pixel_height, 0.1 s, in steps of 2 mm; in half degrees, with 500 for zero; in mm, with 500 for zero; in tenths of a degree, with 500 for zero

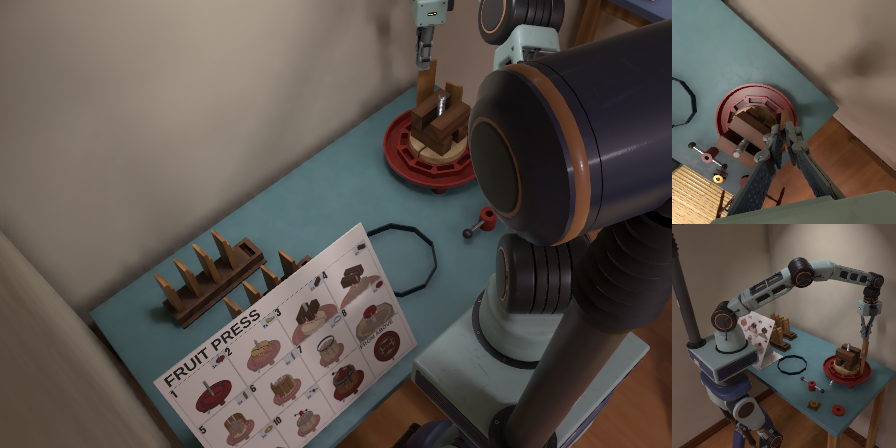R 129 915 1064, -1 100 0, -11 0 99, 8. Base. Camera 1919, -5 82 57, 100 7 0

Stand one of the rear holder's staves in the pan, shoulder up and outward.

R427065493501497499492 B500500500
